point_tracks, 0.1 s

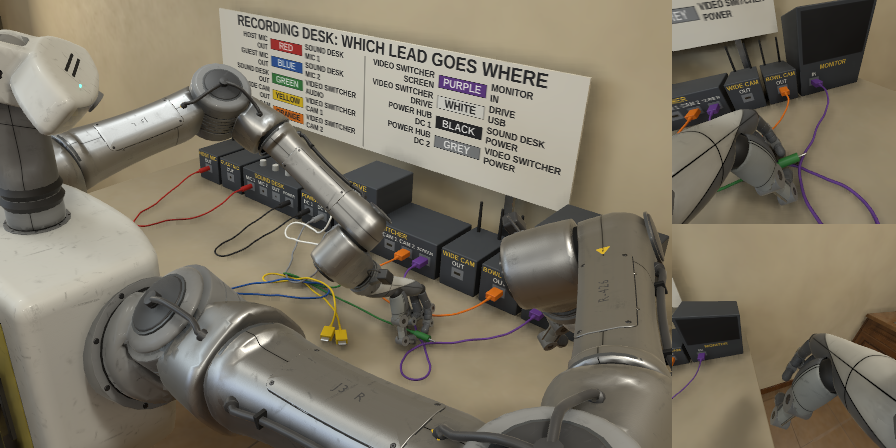R 299 148 849, -6 62 79, 99 -5 11, 10, tips 17 32 122, 18 69 124, 7 47 80, -11 43 71. L 151 207 1233, 31 94 16, -66 34 -67, 10, tips 17 -32 122, 18 -70 124, 7 -47 80, -11 -44 71. Base. Camera 1609, 0 -89 -45
0: (609.2, 289.7, 0.755)
1: (561.9, 341.9, 0.848)
2: (584.6, 340.2, 0.851)
3: (0.017, 0.032, 0.122)
4: (0.018, 0.069, 0.124)
5: (0.007, 0.047, 0.080)
6: (-0.011, 0.043, 0.071)
10: (398.3, 275.8, 1.214)
11: (413.2, 340.2, 1.223)
12: (422.8, 332.7, 1.243)
13: (0.017, -0.032, 0.122)
14: (0.018, -0.070, 0.124)
15: (0.007, -0.047, 0.080)
16: (-0.011, -0.044, 0.071)
base: (0.000, 0.000, 0.000)

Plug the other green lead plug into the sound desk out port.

0: (609.3, 289.8, 0.755)
1: (562.0, 342.0, 0.847)
2: (584.7, 340.3, 0.851)
6: (-0.011, 0.043, 0.072)
10: (398.3, 275.7, 1.214)
11: (414.4, 339.2, 1.226)
12: (421.7, 333.5, 1.241)
13: (0.018, -0.037, 0.122)
14: (0.019, -0.065, 0.124)
16: (-0.011, -0.043, 0.071)
